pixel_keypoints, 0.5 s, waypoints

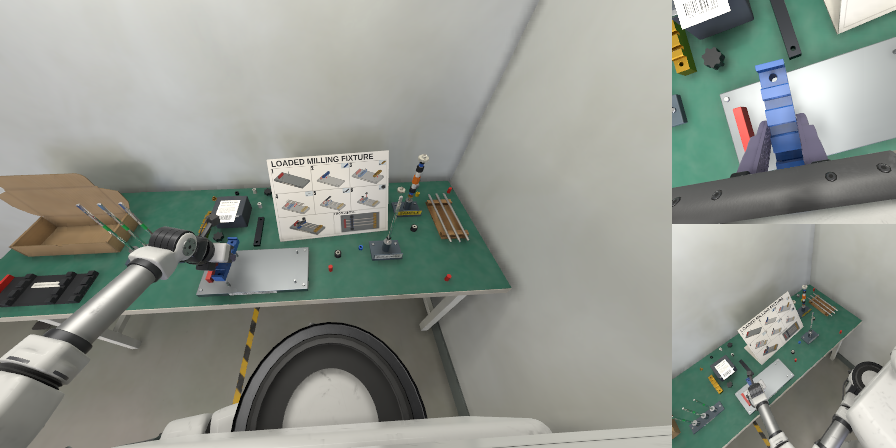R -335 102 681, 1 27 96, 100 2 -2, 30. Base. Head -3 50. Camera 699, 0 -64 -77

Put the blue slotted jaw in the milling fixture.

R357544511377551508383552511 B500500500
